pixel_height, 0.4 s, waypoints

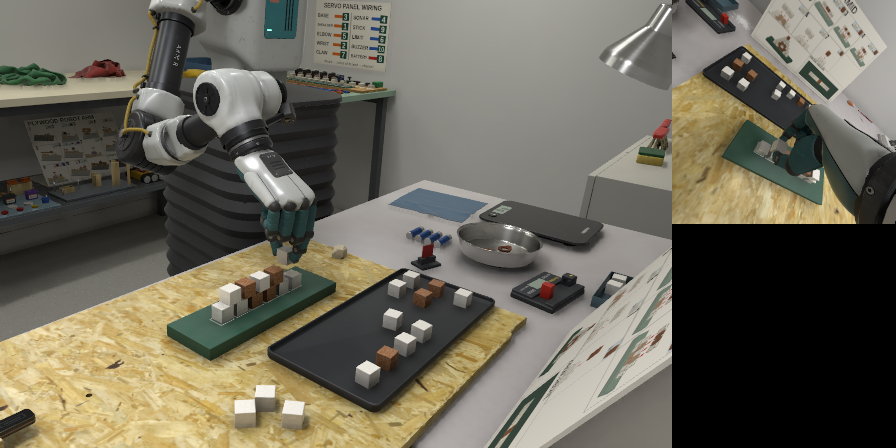R -49 310 719, 0 100 -1, 79 0 -61, 7, tips 15 31 124, 15 60 126, 7 45 65, -10 42 57, -21 41 52. Base. Camera 399, 2 35 94, 100 -6 0

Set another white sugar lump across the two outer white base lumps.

R286263069501500499493t500506499i501493498m500500498r500501498l500501499 B500500500
